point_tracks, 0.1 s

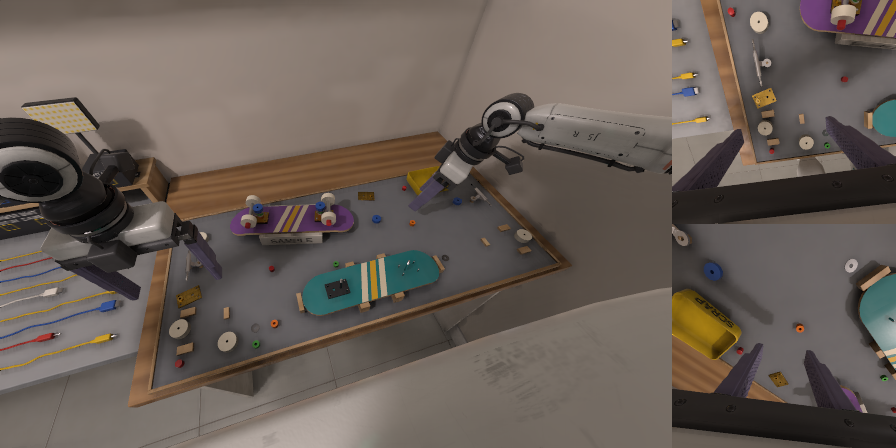R 222 -71 635, -27 44 86, -57 65 -51, 65. L -284 101 429, 0 62 79, 96 -22 17, 128. Base. Camera 1347, 0 -62 -79
0: (450.9, 166.6, 0.532)
1: (425.6, 186.6, 0.656)
2: (413.1, 205.6, 0.613)
10: (129.5, 242.2, 0.335)
11: (218.3, 269.4, 0.442)
12: (128.5, 291.0, 0.416)
base: (0.000, 0.000, 0.000)

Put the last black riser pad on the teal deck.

0: (461.9, 160.8, 0.555)
1: (437.0, 179.4, 0.680)
2: (421.3, 195.2, 0.642)
10: (129.7, 242.2, 0.335)
11: (218.3, 269.4, 0.442)
12: (128.5, 290.9, 0.417)
